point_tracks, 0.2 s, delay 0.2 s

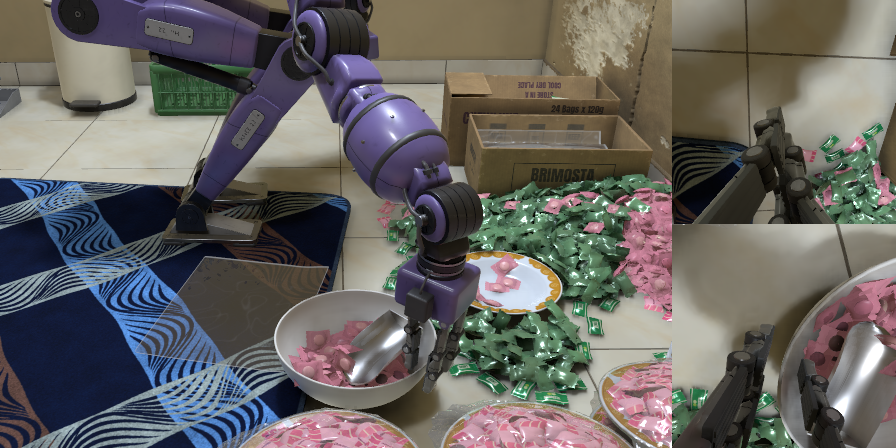R 131 199 999, -5 86 50, -82 -32 47, 32. L 62 -309 1719, 9 87 48, 96 -20 18, 0. Camera 745, 0 -88 -47
0: (435.0, 293.2, 0.938)
1: (440.7, 367.7, 0.986)
2: (409.4, 352.8, 1.011)
10: (356.1, 51.7, 1.661)
11: (363.7, 98.6, 1.721)
12: (356.1, 100.0, 1.717)

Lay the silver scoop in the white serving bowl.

0: (434.8, 299.1, 0.942)
1: (432.8, 369.3, 0.996)
2: (416.7, 361.6, 1.009)
10: (356.2, 51.6, 1.661)
11: (363.8, 98.5, 1.721)
12: (356.2, 99.9, 1.717)
